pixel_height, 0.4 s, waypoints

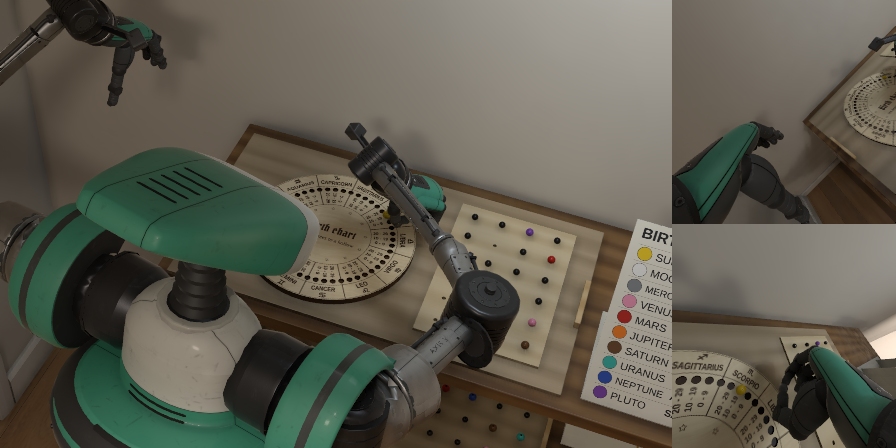R 205 1369 1329, -2 100 0, 91 1 42, 2, tips 17 33 106, 19 57 108, 7 44 66, -10 41 59, -22 41 54. L -262 1128 1394, -1 100 0, -53 0 -85, 96, tips 15 12 123, 21 -106 124, 4 -106 125, -13 -107 122, -28 -104 102. Base. Camera 1414, 4 72 69, 100 -5 0

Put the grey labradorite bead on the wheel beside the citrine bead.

R391215040500514500498t500501499i501496498m500500500r500500500l500499501 L136079286500500500500 B500500500
